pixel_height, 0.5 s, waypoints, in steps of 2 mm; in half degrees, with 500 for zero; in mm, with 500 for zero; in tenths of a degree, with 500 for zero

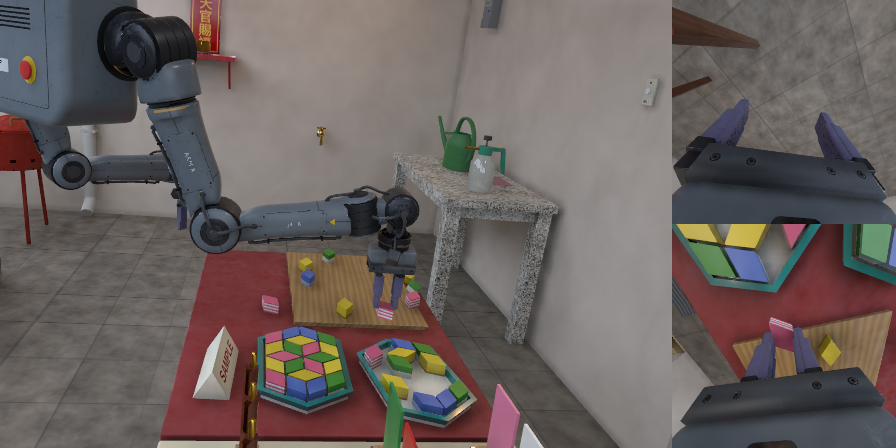R 159 502 1097, 0 100 0, -100 0 -7, 28. L -374 577 1644, 0 100 0, -83 0 56, 94. Base. Camera 1340, 3 30 95, 99 -11 0

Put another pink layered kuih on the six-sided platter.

R411327420500485500496 L193229382 B500500500
